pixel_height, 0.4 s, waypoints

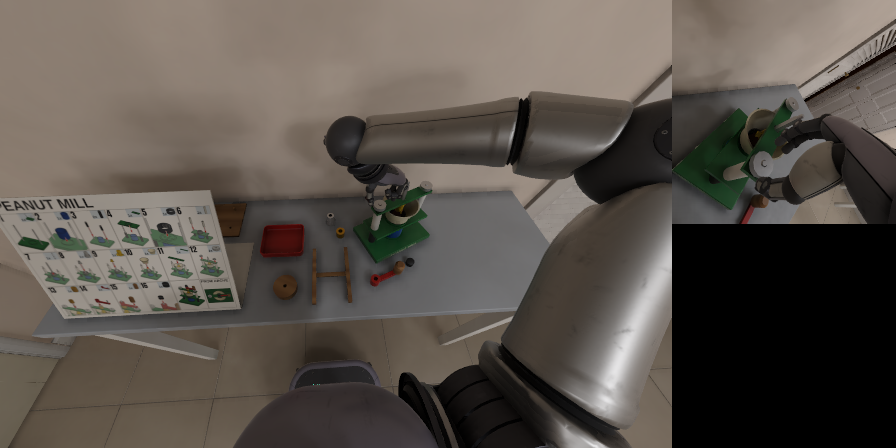R 103 375 344, 0 100 0, 93 0 38, 40, tips 13 13 104, 20 65 105, 6 66 105, -9 34 55. Base. Head -4 54. Camera 574, 0 81 59, 100 0 0

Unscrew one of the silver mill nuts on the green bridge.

R379204177500500500499t500500500i500500500m500500500r500500500
